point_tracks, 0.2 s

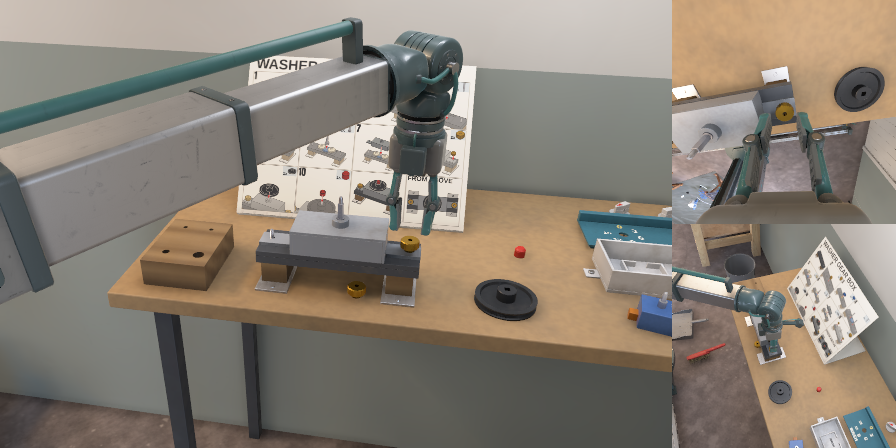R 109 -5 847, -2 88 48, 96 16 -25, 33. Camera 507, 2 -88 -47
0: (417.5, 141.4, 0.789)
1: (392.4, 216.7, 0.854)
2: (428.5, 222.3, 0.841)

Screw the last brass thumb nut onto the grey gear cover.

0: (412.3, 112.3, 0.745)
1: (383.9, 188.7, 0.821)
2: (427.9, 195.1, 0.807)
